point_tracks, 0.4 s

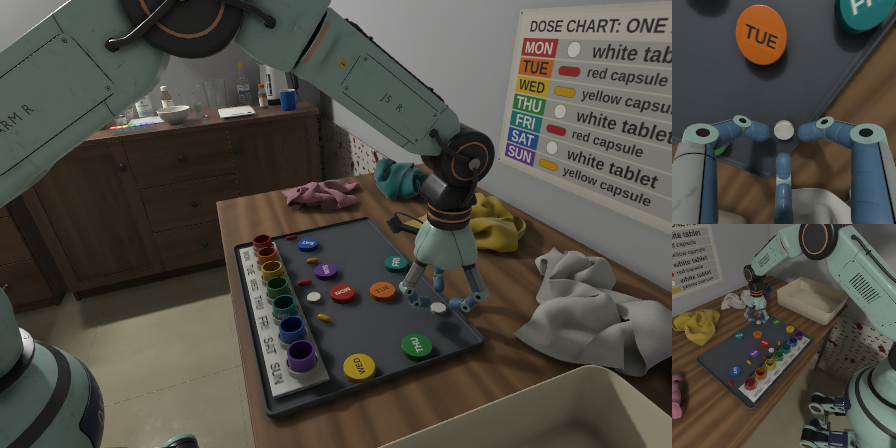R 169 126 613, 5 87 48, 94 -20 27, 35, tips 0 -26 132, 22 13 133, -22 12 133. Camera 1220, -6 -88 -48
0: (445.1, 237.1, 0.555)
1: (423.5, 304.2, 0.606)
2: (452.6, 295.6, 0.620)
3: (0.000, -0.026, 0.132)
4: (0.022, 0.013, 0.133)
5: (-0.022, 0.012, 0.133)

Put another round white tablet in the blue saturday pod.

0: (443.9, 241.1, 0.559)
1: (423.1, 307.5, 0.609)
2: (451.7, 298.9, 0.624)
4: (0.022, 0.013, 0.132)
